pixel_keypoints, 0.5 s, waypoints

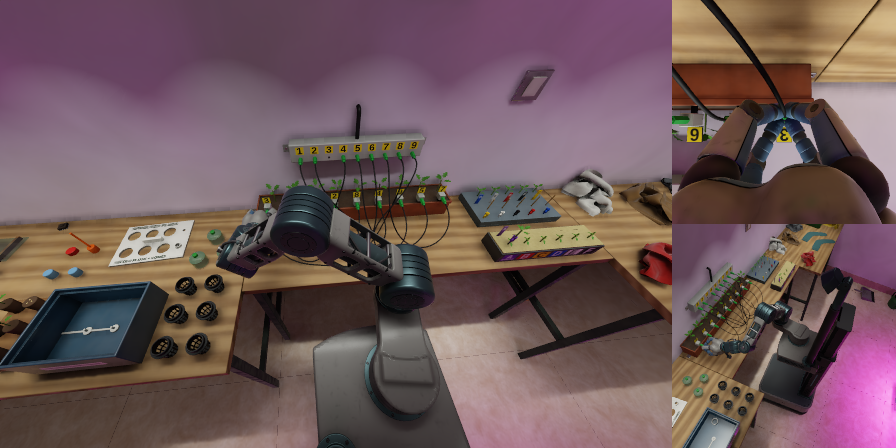R -255 -17 823, -8 -25 96, -74 -63 -22, 5, tips 0 -10 158, 12 0 159, 0 15 156, -13 0 156. Base. Head -8 50. Camera 724, 0 -64 -77

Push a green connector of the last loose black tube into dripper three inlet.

R422505500432493499428489502t500534475i454500458m500459466r542500464 B500500499
